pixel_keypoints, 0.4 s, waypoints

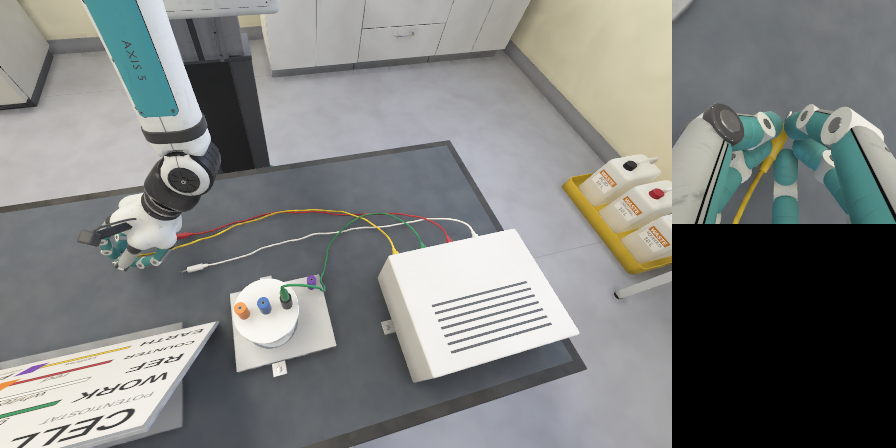R -381 54 555, -69 55 46, -9 -71 70, 15, tips 0 -15 147, 14 -4 147, 9 12 147, -9 14 147, -15 -6 147. Base. Camera 1444, 6 -51 -86

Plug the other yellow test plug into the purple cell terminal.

R333465420317540466326529452t500500500i500500500m500500500r499488495l506510495 B500500500
